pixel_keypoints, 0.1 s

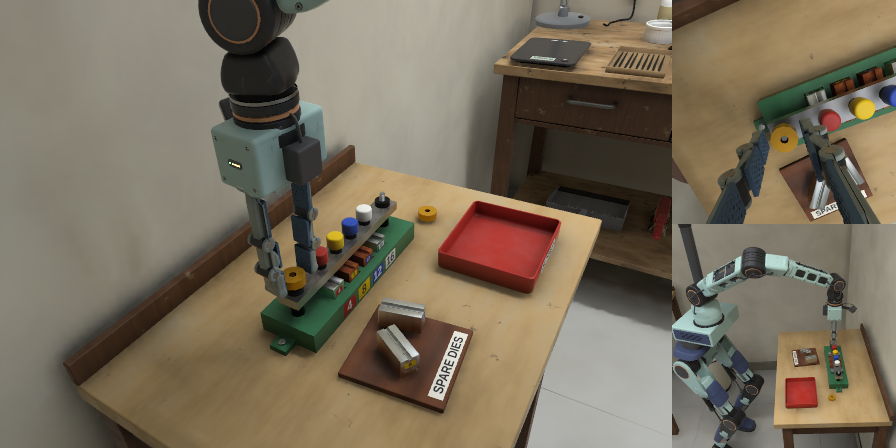R -52 48 593, 7 82 57, 63 -48 61, 39. Base. Camera 465, -7 -83 -56

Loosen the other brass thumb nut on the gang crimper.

R441425500436586497473542502 B500500500
